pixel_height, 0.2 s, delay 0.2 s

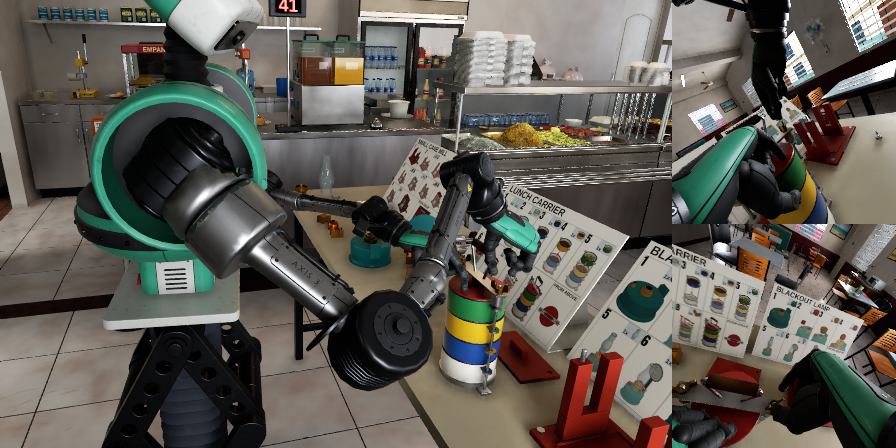R 305 381 807, -2 98 22, 100 2 -1, 8, tips 15 30 124, 15 63 125, 7 43 74, -10 40 66, -21 39 60. L 226 451 861, 38 84 -39, -79 51 34, 29, tips 15 -16 125, 15 -77 125, 6 -43 74, -10 -41 66, -22 -39 59. Base. Camera 646, 1 35 94, 100 -2 0

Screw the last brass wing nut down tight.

R502271261495482497494t500502500i500499500m499500500r499500500l501500500 L447293184501500503485t500500500i501509499m500500500r500500500l500500499 B500500500
